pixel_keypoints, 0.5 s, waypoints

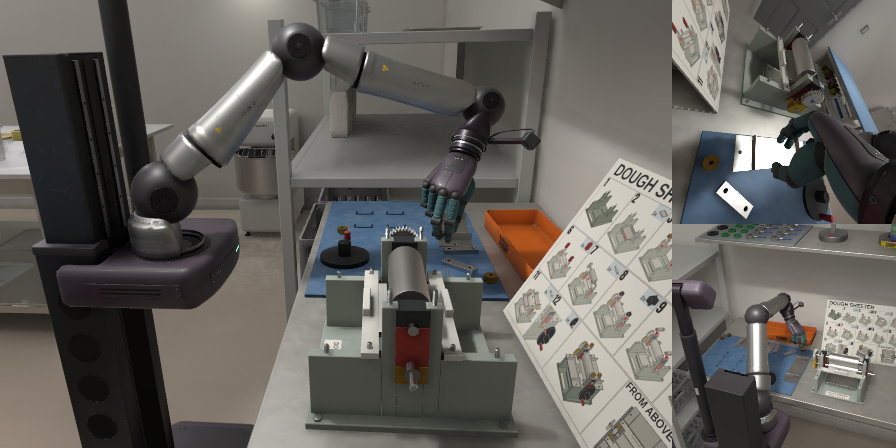R 205 12 910, -8 92 39, -56 29 -78, 29, tips 15 25 124, 24 69 125, 6 69 125, -10 40 66, -21 39 60. Base. Camera 439, -2 -94 -34

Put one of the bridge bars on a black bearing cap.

R627450591630532577615543583t500500500i500500500m500500500r500500500l500500499 B500500500
